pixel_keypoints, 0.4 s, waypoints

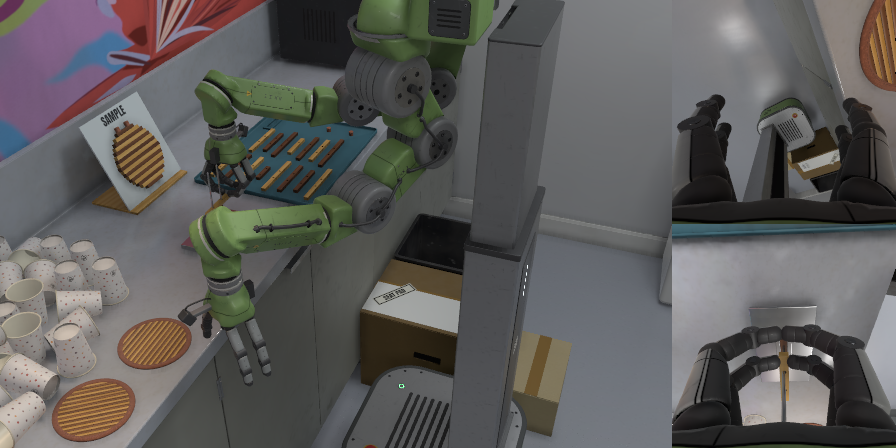R -244 -74 1652, 3 82 57, 91 20 -35, 0, tips 18 -9 130, 18 5 130, -18 11 131, -18 -12 131. L -180 226 1276, 3 83 56, -60 -44 67, 126, tips 18 74 147, 18 -74 147, -18 -74 147, -18 74 147. Base. Camera 940, -3 -83 -56

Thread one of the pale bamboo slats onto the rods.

R392413518393477517401479517t500502499i500498499m500497498r500503498 L392610500380654500420721500 B500500500
